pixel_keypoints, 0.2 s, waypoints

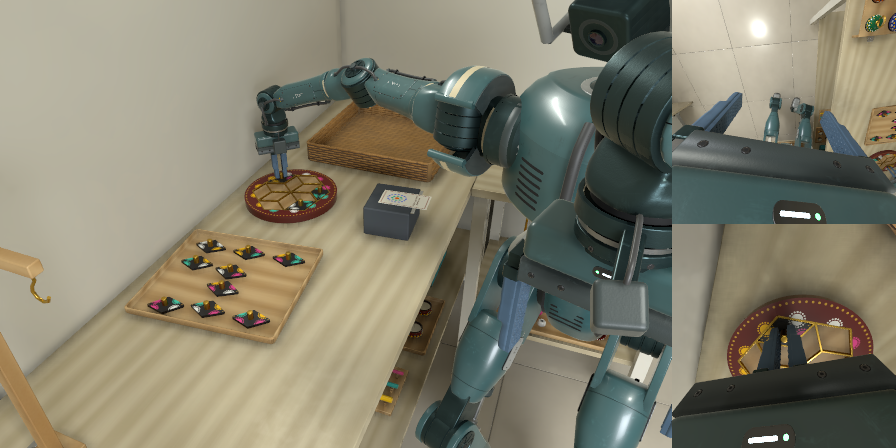R -152 -141 1488, 5 83 56, 95 -20 22, 11. L 185 109 401, 4 83 56, -74 -35 57, 110. Base. Camera 749, -4 -83 -56

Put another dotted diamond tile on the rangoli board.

R439363500437424499452420501 L788522501 B500500500
